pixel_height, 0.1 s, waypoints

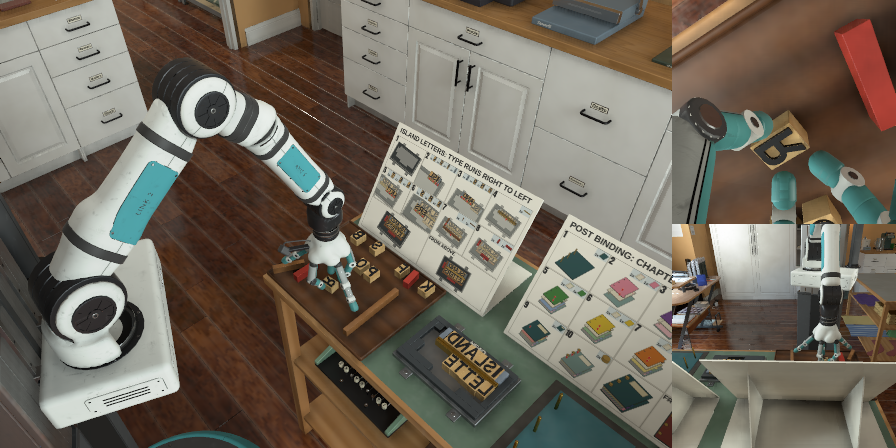R -66 1020 904, -1 100 0, 68 1 74, 36, tips 0 -26 146, 113 -37 129, 15 21 147, -15 21 147, -111 -36 131. Base. Camera 1057, -3 68 73, 100 5 0

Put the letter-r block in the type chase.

R329278031500499499501t500500501i499500500m500500500r500500500l499500498 B500500500
